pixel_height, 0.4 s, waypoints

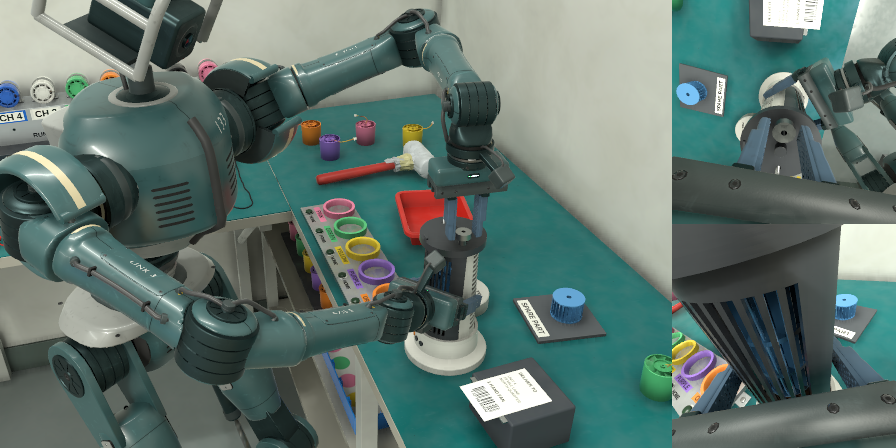R 176 746 1010, 53 35 77, 83 -1 -56, 91. L 187 601 977, 1 100 1, -98 1 -18, 32. Base. Camera 871, -1 52 86, 100 2 0

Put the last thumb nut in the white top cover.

R448291125500499501498 L463229269500599501500 B500500500
